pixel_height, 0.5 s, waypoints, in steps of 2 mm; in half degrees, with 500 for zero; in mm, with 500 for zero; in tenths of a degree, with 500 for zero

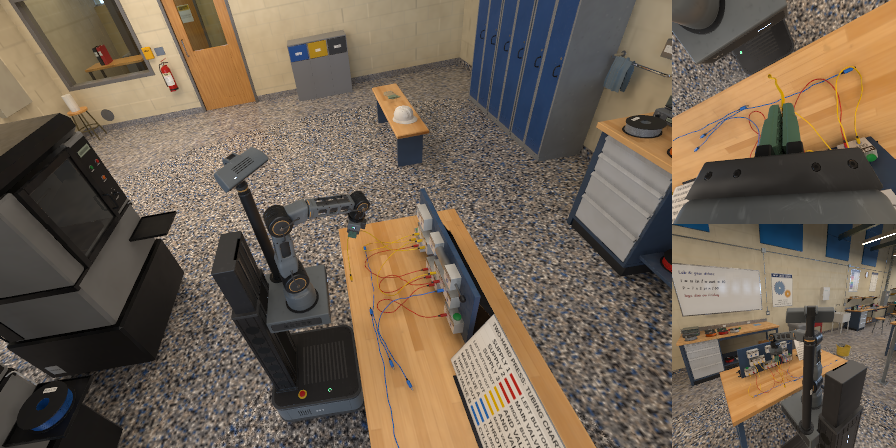R -81 1016 1096, -26 96 5, 18 0 98, 3. Base. Camera 1327, -10 65 75, 99 15 0

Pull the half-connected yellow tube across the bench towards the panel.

R352221155500570500497 B500500500
